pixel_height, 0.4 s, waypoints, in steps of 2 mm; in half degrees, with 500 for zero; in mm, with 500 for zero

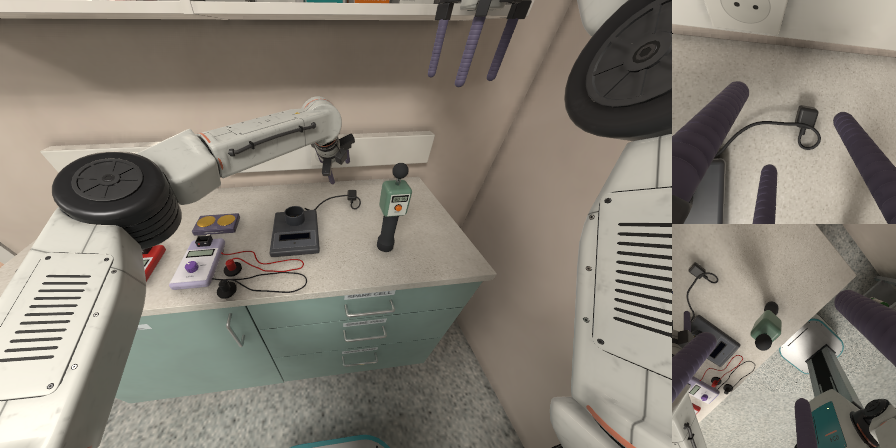R 248 66 529, 0 100 0, 99 0 11, 116. L -7 350 700, 12 79 60, 90 -34 26, 86. Camera 1396, 0 65 76, 100 0 0

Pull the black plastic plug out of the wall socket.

R460074665 L331165528499500500500
